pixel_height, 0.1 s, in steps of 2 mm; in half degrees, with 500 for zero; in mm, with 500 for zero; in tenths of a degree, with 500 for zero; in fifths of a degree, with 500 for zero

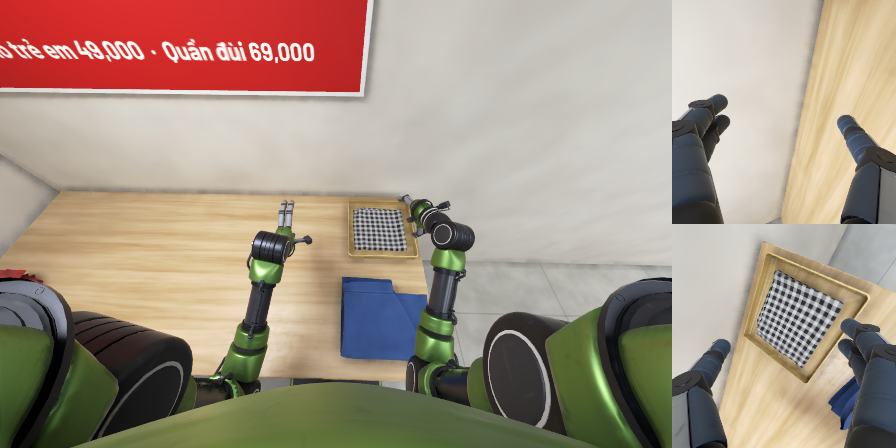R 254 639 441, 0 85 52, 44 47 -77, 115, tips 0 -67 146, 12 65 147, -12 65 147. L -156 642 423, 0 39 92, 0 92 -39, 114, tips 0 66 146, 12 -65 147, -12 -65 147. Base. Head 0 57. Camera 1685, 0 84 54, 100 0 0

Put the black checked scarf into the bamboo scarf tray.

R408213527499495497508t500497500i500504500m500504500 L276218525505500500509t500504500i500496500m500496500 B500500500
